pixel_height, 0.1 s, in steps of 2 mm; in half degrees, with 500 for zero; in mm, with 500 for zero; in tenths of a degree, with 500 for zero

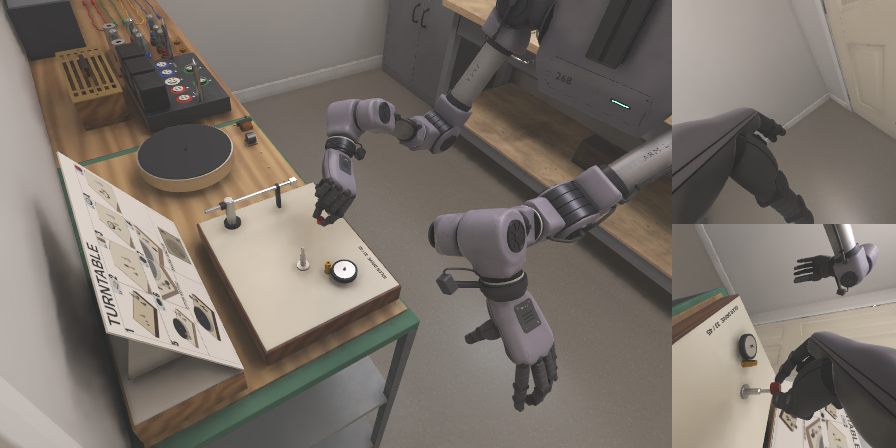R -7 666 660, -54 73 -42, 44 -18 -88, 2, tips 14 34 124, 21 59 125, 5 45 63, -12 43 56, -28 40 51. L 273 639 313, -1 100 -1, -51 0 86, 96, tips 15 12 123, 26 -105 124, 5 -106 125, -16 -106 122, -40 -102 103. Base. Camera 1697, 3 72 69, 100 -4 0

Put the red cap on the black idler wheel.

R334234509500490499498t503510497i499490496m500500500r500500500l500500500 L496367529500500500500 B500500500
